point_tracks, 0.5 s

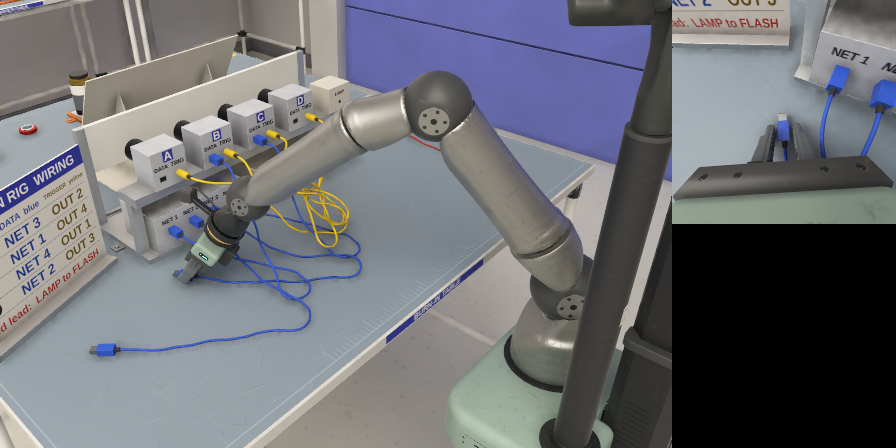R -277 89 1229, -58 59 56, 24 -53 81, 25. Base. Camera 752, -2 -84 -54
0: (218.7, 233.1, 1.162)
1: (182.9, 277.6, 1.211)
2: (192.8, 263.6, 1.247)
base: (0.000, 0.000, 0.000)

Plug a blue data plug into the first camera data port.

0: (219.0, 233.1, 1.162)
1: (186.0, 273.5, 1.221)
2: (190.4, 267.3, 1.237)
